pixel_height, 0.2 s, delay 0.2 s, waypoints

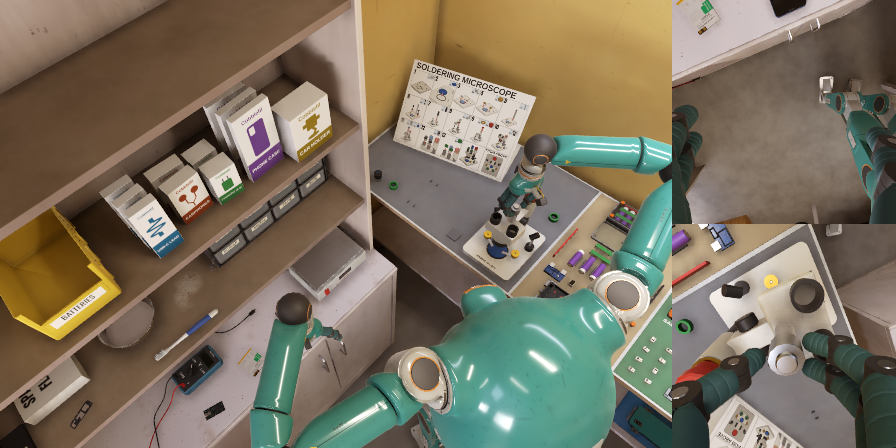R 398 1119 755, -2 100 -1, -94 -2 -33, 28, tips 0 -23 145, 12 22 147, -12 22 147. L -168 1146 387, 0 100 0, 94 0 33, 126, tips 0 75 145, 12 -74 147, -12 -74 147. Base. Camera 1350, -8 84 54, 100 9 0

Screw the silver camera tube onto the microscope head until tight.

R515206231501397500503t500498500i500501500m500503500 L309346204500500500500 B500500500
